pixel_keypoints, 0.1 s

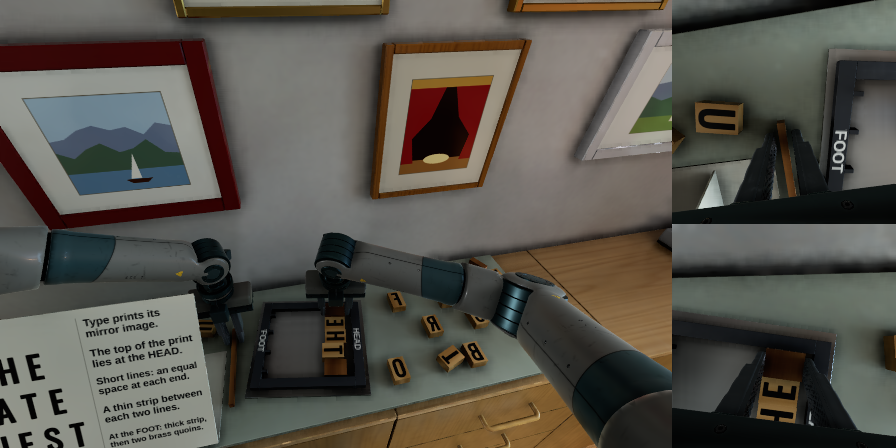R -3 217 802, -1 61 79, 100 -1 2, 49. L -246 273 761, 0 78 62, 98 -12 16, 22. Base. Camera 718, 0 -78 -62

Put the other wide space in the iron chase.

R498596497486628497509627496 L387621500407665500389669500 B500500500
